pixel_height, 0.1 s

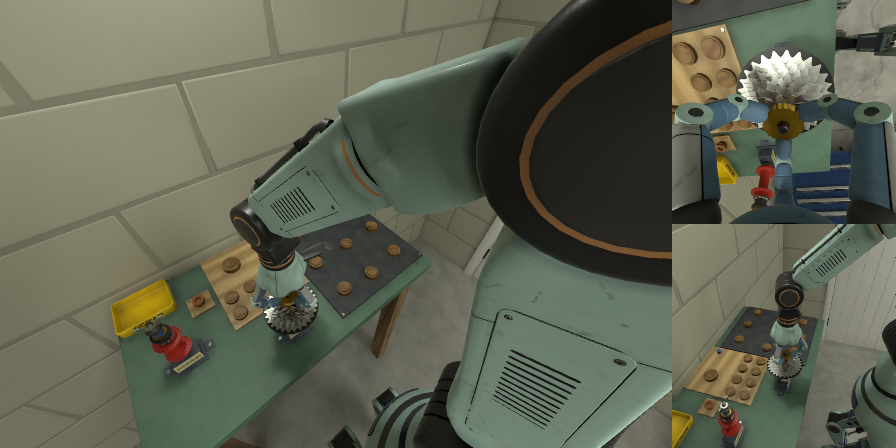R -101 503 273, -1 100 3, -2 3 -100, 33, tips 0 -25 132, 21 11 132, -21 12 131. Base. Camera 645, 0 71 70, 100 0 0

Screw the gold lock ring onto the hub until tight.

R287298141499507501485t500511494i486494493m512491493 B500500500
